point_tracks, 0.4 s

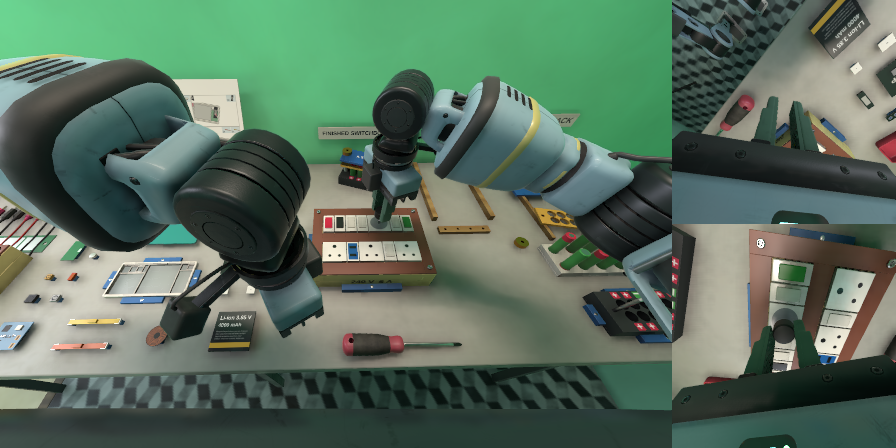R 92 -28 483, 0 63 77, 36 72 -59, 24. L -61 114 328, 0 64 77, -52 -66 55, 16. Base. Head 0 50. Camera 448, 0 -64 -77
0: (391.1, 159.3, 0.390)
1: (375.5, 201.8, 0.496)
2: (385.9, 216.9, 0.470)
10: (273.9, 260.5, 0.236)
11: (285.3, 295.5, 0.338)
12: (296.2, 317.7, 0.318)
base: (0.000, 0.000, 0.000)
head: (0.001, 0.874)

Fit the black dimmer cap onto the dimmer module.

0: (390.4, 161.4, 0.394)
1: (377.6, 207.1, 0.493)
2: (382.3, 214.0, 0.481)
10: (273.9, 260.5, 0.236)
11: (285.3, 295.6, 0.338)
12: (296.3, 317.7, 0.318)
head: (0.003, 0.873)
